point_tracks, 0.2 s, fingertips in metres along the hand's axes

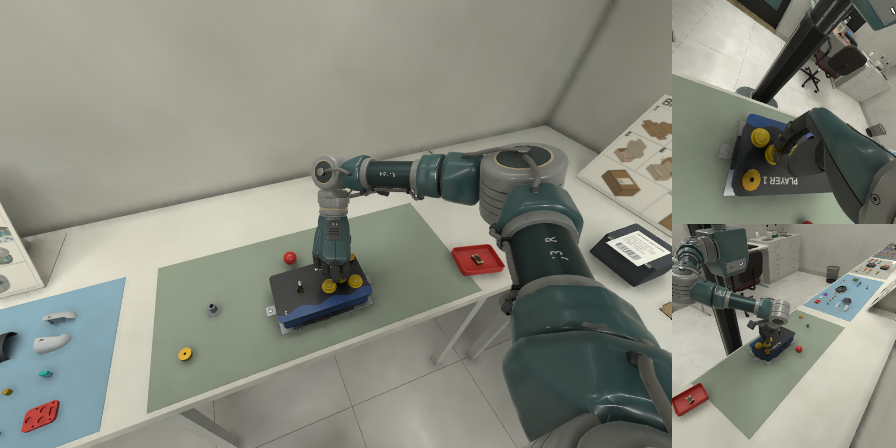R 9 106 651, 0 69 72, -2 72 -69, 2, tips 15 38 124, 24 56 125, 6 55 123, -10 40 66, -21 39 60. Base. Head -20 46. Camera 612, 0 -70 -72
0: (339.6, 234.8, 0.564)
1: (338.8, 266.0, 0.658)
2: (338.7, 274.2, 0.643)
3 thumb: (0.015, 0.038, 0.124)
4 index: (0.024, 0.056, 0.125)
5 middle: (0.006, 0.055, 0.123)
6 ring: (-0.010, 0.040, 0.066)
7 little: (-0.021, 0.039, 0.060)
base: (0.000, 0.000, 0.000)
head: (-0.351, 0.799)

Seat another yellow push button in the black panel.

0: (339.8, 238.7, 0.572)
1: (339.2, 268.8, 0.667)
2: (339.2, 277.5, 0.651)
3 thumb: (0.015, 0.038, 0.125)
4 index: (0.023, 0.056, 0.125)
5 middle: (0.006, 0.056, 0.125)
